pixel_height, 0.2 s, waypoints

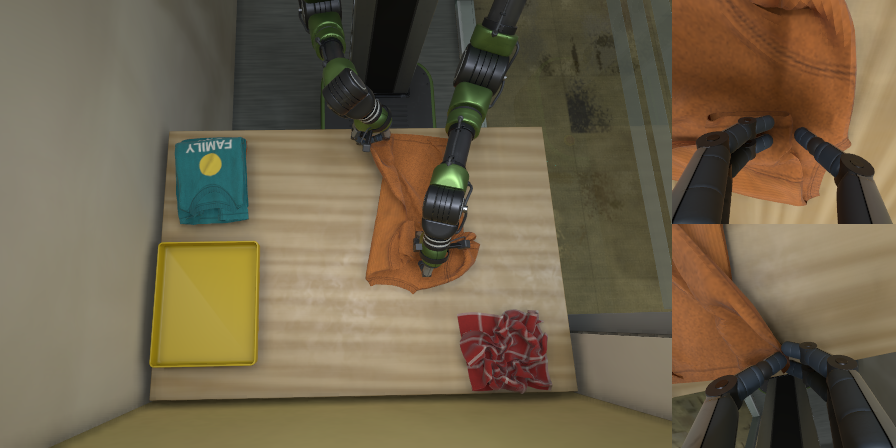R 99 1045 468, 0 100 0, -99 0 13, 0, tips 0 -6 142, 12 6 144, -12 7 144. L 228 1061 161, -1 100 0, 2 0 -100, 22, tips 0 20 146, 12 -19 147, -12 -19 147. Base. Camera 1093, 1 97 22, 100 -1 0

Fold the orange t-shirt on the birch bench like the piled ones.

Rt500514493i500487494m500488495 L420255025500500499499t500500500i500499500m500499500 B500500500
